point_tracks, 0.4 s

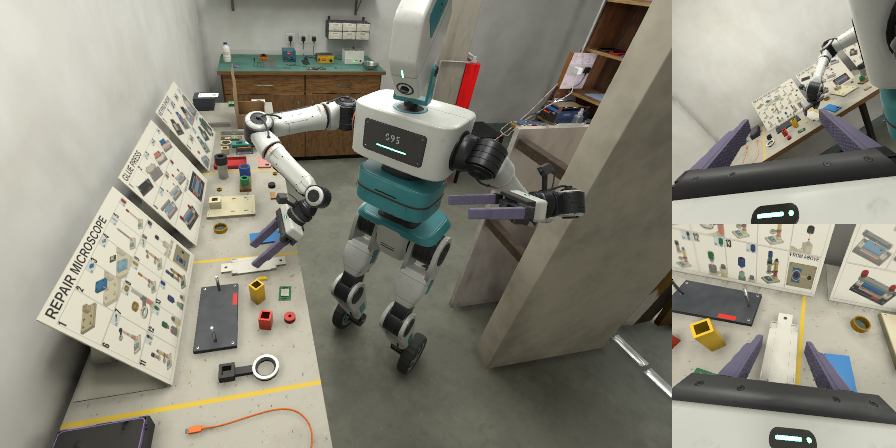R -239 87 1037, -73 63 26, -25 -60 76, 78. L 306 -43 835, -100 2 0, -1 -28 96, 128. Base. Camera 1596, 5 -79 -60
0: (283.1, 226.9, 1.006)
1: (256.5, 263.3, 0.999)
2: (254.2, 241.6, 1.075)
10: (511.6, 204.1, 0.835)
11: (451.7, 198.7, 0.906)
12: (473.9, 213.2, 0.764)
base: (0.000, 0.000, 0.000)

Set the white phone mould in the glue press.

0: (280.3, 233.3, 1.014)
1: (253.9, 269.4, 1.008)
2: (251.8, 247.4, 1.083)
